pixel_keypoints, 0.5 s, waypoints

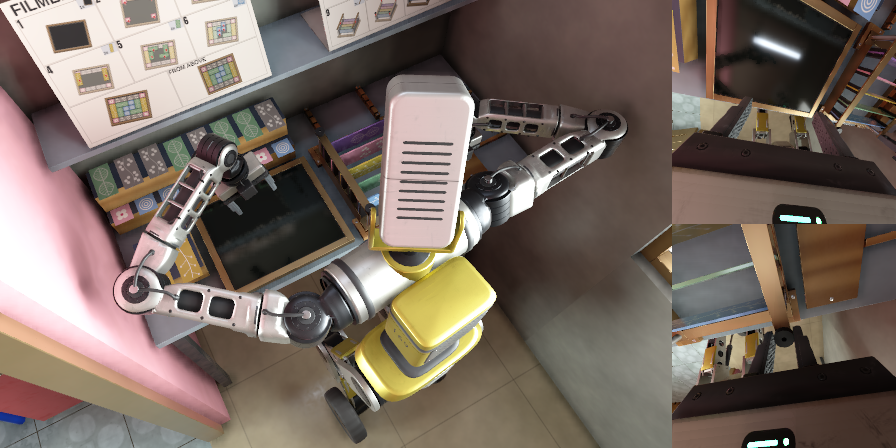R 298 -146 1326, 3 51 86, 88 -42 21, 26. L -186 -62 1162, 20 36 91, 80 -59 6, 85. Base. Camera 2049, -1 -46 -89

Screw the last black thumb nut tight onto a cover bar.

R620370499609412506616418493 L399423500 B499500500
